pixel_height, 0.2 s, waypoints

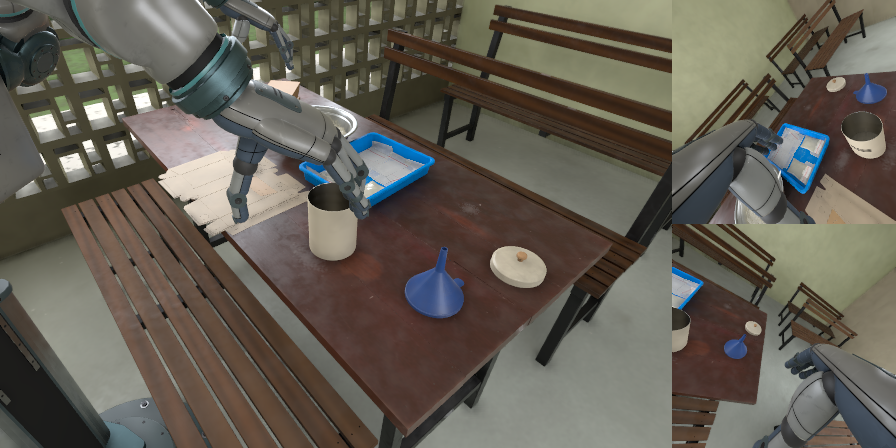R -35 242 337, 0 100 0, 97 0 25, 93, tips 15 -10 122, 21 103 119, 4 105 123, -13 105 119, -28 101 98. L -146 274 854, 0 100 0, -97 0 -25, 93, tips 15 10 122, 21 -103 119, 4 -105 123, -13 -106 119, -28 -102 98. Camera 624, 1 62 78, 100 -1 0

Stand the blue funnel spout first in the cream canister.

Lm500501500
